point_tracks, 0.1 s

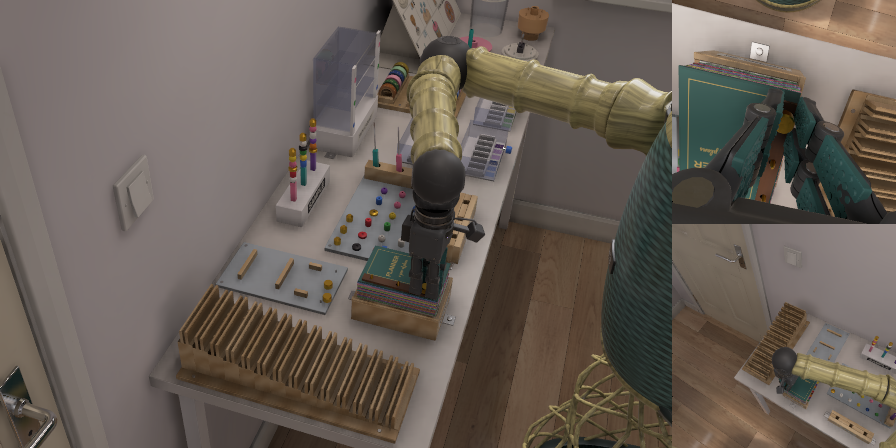R 159 104 1403, -1 78 63, -39 58 -72, 13. Base. Camera 1091, 1 -77 -64
0: (431.1, 229.6, 1.327)
1: (428.2, 276.2, 1.415)
2: (422.3, 288.1, 1.391)
base: (0.000, 0.000, 0.000)

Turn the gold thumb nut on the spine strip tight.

0: (430.5, 230.2, 1.328)
1: (429.2, 279.8, 1.409)
2: (421.2, 285.1, 1.398)
